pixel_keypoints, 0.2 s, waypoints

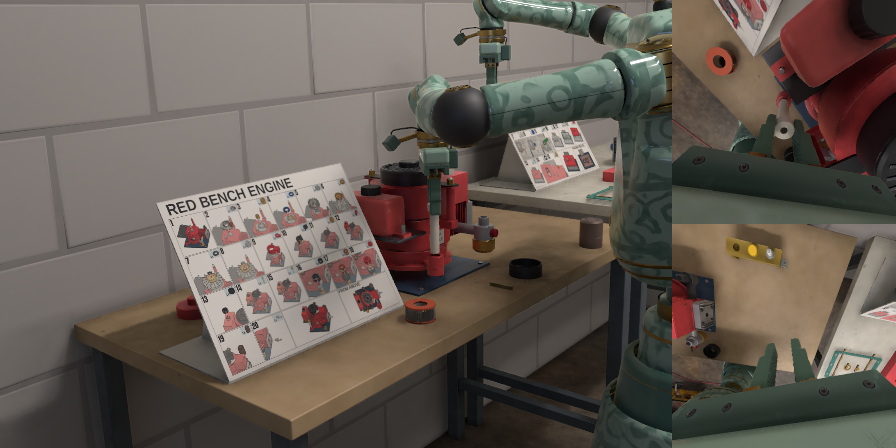R 391 -331 1895, 5 97 24, 32 -24 91, 21. L 192 -33 1477, 5 97 25, 2 -25 97, 23. Base. Camera 1263, -5 -97 -24

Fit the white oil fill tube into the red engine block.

R654229500 L596388501597477494598480509 B500500500
